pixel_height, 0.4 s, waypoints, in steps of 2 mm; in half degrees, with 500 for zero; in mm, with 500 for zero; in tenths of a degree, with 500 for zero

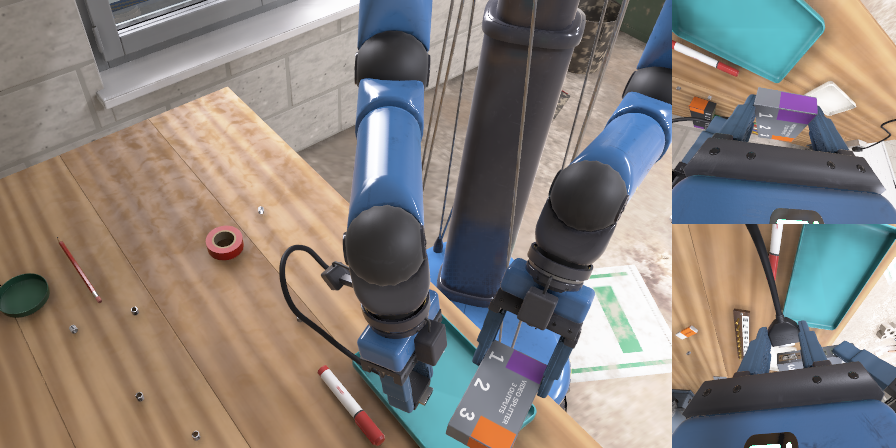R 79 671 361, 17 98 -11, 53 0 85, 39. L 203 677 384, -27 87 -42, 85 0 -53, 70. Base. Camera 1683, -1 74 67, 100 1 0

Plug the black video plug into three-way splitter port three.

R422390506499501498490 L513366504500500500490 B500500500
